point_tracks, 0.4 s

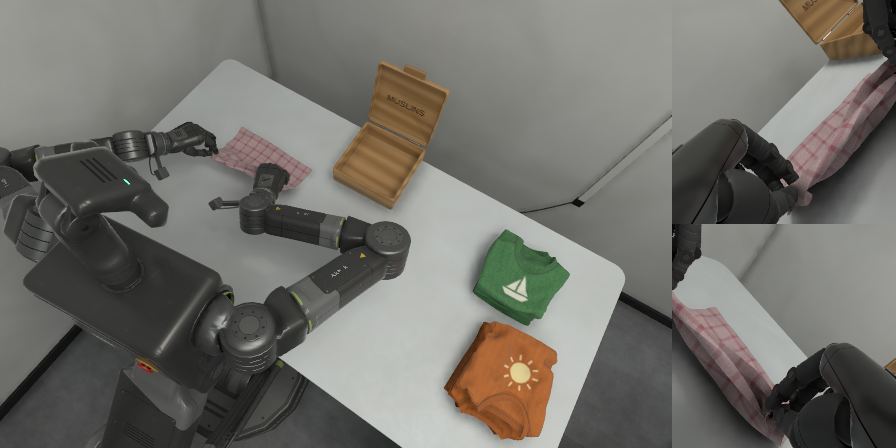R -178 -112 1134, 5 7 100, 10 -99 7, 0, tips 15 50 121, 25 56 126, 3 56 125, -13 49 122, -27 51 109. L -357 -205 1178, 28 20 94, -76 64 9, 0, tips 15 -45 123, 22 -58 127, 4 -53 125, -12 -49 121, -27 -51 109. Base. Camera 1072, -1 -41 -91
0: (260.0, 173.8, 1.014)
1: (269.7, 185.8, 1.133)
2: (270.5, 178.6, 1.135)
3: (0.015, 0.050, 0.121)
4: (0.025, 0.056, 0.126)
5: (0.003, 0.056, 0.125)
6: (-0.013, 0.049, 0.122)
7: (-0.027, 0.051, 0.109)
10: (183.0, 133.9, 1.066)
11: (206.8, 153.2, 1.179)
12: (211.9, 148.6, 1.177)
13: (0.015, -0.045, 0.123)
14: (0.022, -0.058, 0.127)
15: (0.004, -0.053, 0.125)
16: (-0.012, -0.049, 0.121)
17: (-0.027, -0.051, 0.109)
base: (0.000, 0.000, 0.000)

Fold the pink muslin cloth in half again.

0: (253.1, 188.4, 1.028)
1: (263.1, 201.2, 1.146)
2: (264.0, 194.1, 1.149)
3: (0.019, 0.070, 0.109)
4: (0.019, 0.036, 0.117)
5: (0.004, 0.046, 0.121)
10: (179.3, 149.1, 1.078)
11: (201.3, 168.2, 1.192)
12: (206.6, 163.8, 1.191)
13: (0.017, -0.055, 0.119)
14: (0.020, -0.047, 0.123)
15: (0.004, -0.050, 0.123)
16: (-0.012, -0.048, 0.121)
17: (-0.027, -0.050, 0.109)
